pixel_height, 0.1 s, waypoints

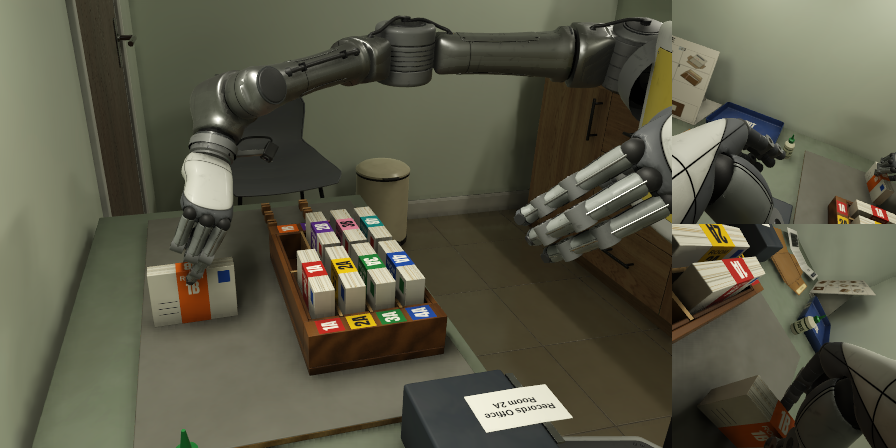R -195 394 720, -39 91 -11, 26 0 -97, 16, tips 15 28 134, 16 73 135, 7 47 80, -11 43 71. L 204 194 480, -46 67 58, 72 -10 68, 104, tips 9 10 133, 25 -112 135, 6 -113 135, -11 -113 131. Base. Camera 484, 0 42 91, 100 0 0

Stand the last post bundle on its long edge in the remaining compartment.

R191265091501500500484t500509498i501490498m500500499r500500499 L575195290499500500500t500500500i500500500m500500500 B500501500
